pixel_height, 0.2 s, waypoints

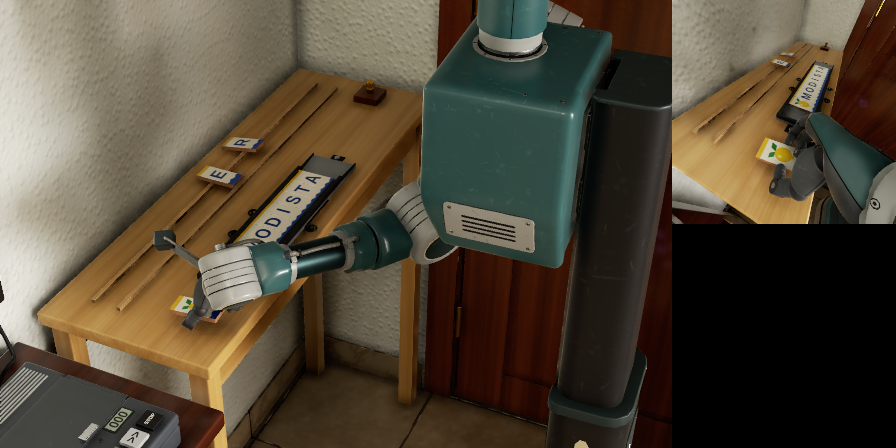R -222 1058 1285, -46 87 15, 32 1 95, 18, tips 17 23 107, 17 69 108, 6 43 68, -10 40 61, -21 39 55. Base. Camera 1082, -1 58 82, 100 2 0

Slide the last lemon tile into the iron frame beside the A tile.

R211281043504502512485t500502499i501494498m500500498r500501498l500500499 B500500500
